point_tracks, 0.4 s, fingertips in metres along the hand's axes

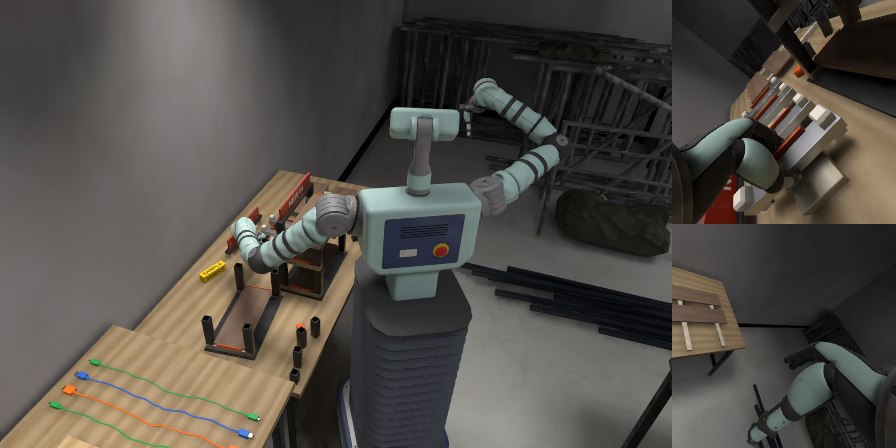R 471 -351 1836, -1 81 58, -15 -58 80, 81, tips 13 -10 103, 18 89 104, 3 90 105. L -302 112 2012, -2 81 59, -34 55 -77, 20, tips 13 -23 104, 17 -56 105, 3 -57 104. Base. Camera 1336, 1 -81 -59
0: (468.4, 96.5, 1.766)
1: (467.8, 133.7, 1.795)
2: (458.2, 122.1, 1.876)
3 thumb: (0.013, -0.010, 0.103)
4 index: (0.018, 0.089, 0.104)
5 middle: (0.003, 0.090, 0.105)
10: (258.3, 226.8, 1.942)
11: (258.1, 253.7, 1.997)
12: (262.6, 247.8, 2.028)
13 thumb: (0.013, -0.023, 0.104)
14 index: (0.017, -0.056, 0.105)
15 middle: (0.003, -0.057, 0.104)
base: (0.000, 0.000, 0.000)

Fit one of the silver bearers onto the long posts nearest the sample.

0: (468.5, 96.5, 1.765)
1: (467.9, 133.7, 1.794)
2: (458.3, 122.1, 1.875)
10: (240.9, 221.4, 1.840)
11: (242.5, 248.7, 1.901)
12: (245.5, 244.7, 1.921)
13 thumb: (0.014, -0.037, 0.101)
14 index: (0.017, -0.046, 0.102)
15 middle: (0.004, -0.053, 0.103)
